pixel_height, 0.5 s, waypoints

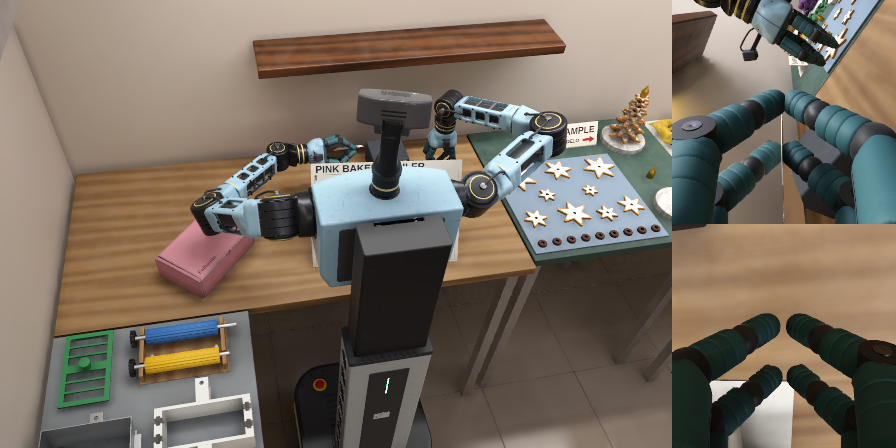R 354 1236 1413, 0 100 0, 100 0 10, 3, tips 19 -10 131, 19 9 131, -19 9 131, -19 -9 131. L 79 1170 1392, 98 1 20, 9 87 -49, 0, tips 18 7 131, 19 -6 131, -19 -8 131, -19 5 131. Base. Camera 1351, 2 73 68, 100 -3 0

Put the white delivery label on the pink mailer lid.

R437162115501499500499t500500500i500500500m500501500r500500500 L332150185499501499500t500498499i500504498m500504499r500497499 B500500499
